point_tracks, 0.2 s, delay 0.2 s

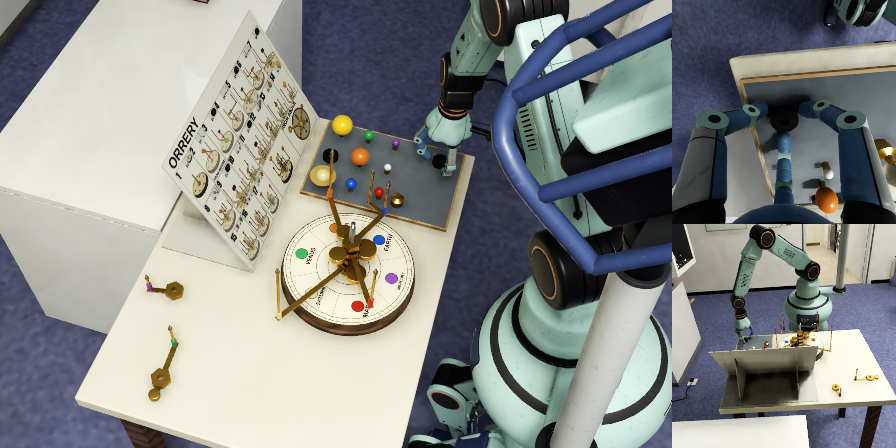R 223 -138 1626, -4 57 82, -78 49 -38, 42, tips 0 -29 147, 25 14 146, -25 14 146. Base. Camera 1265, 4 -57 -82
0: (449.4, 119.1, 1.528)
1: (450.7, 151.1, 1.638)
2: (429.5, 164.5, 1.614)
3: (0.000, -0.029, 0.147)
4: (0.025, 0.014, 0.146)
5: (-0.025, 0.014, 0.146)
base: (0.000, 0.000, 0.000)

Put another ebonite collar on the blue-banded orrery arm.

0: (449.3, 119.4, 1.529)
1: (447.9, 153.1, 1.636)
2: (432.2, 163.0, 1.618)
3: (0.000, -0.020, 0.144)
4: (0.016, 0.009, 0.143)
5: (-0.016, 0.009, 0.143)
